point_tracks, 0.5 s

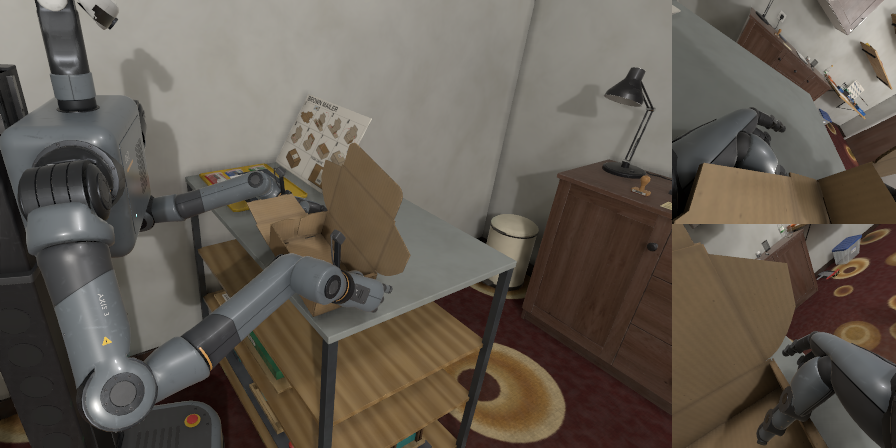R 61 134 993, -5 4 100, 92 39 3, 71, tips 17 -13 122, 29 106 124, 6 44 75, -13 40 67. L -36 11 1231, 42 65 -63, -81 -4 -58, 71, tips 17 13 122, 29 -106 123, 6 -44 75, -13 -41 67. Base. Camera 1447, 5 -89 -46
0: (369.0, 289.2, 0.874)
1: (343.4, 275.2, 0.992)
2: (381.0, 291.2, 0.995)
3: (0.017, -0.013, 0.122)
4: (0.029, 0.106, 0.124)
5: (0.006, 0.044, 0.075)
6: (-0.013, 0.040, 0.067)
10: (305.4, 200.1, 1.307)
11: (307.8, 226.5, 1.205)
12: (335.2, 227.6, 1.258)
13: (0.017, 0.013, 0.122)
14: (0.029, -0.106, 0.123)
15: (0.006, -0.044, 0.075)
16: (-0.013, -0.041, 0.067)
base: (0.000, 0.000, 0.000)

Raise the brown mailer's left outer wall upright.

0: (370.0, 284.5, 0.864)
1: (344.0, 270.9, 0.982)
2: (381.9, 286.8, 0.985)
4: (0.029, 0.106, 0.123)
10: (295.5, 190.2, 1.326)
11: (295.7, 221.7, 1.239)
12: (323.1, 220.9, 1.291)
14: (0.029, -0.106, 0.124)
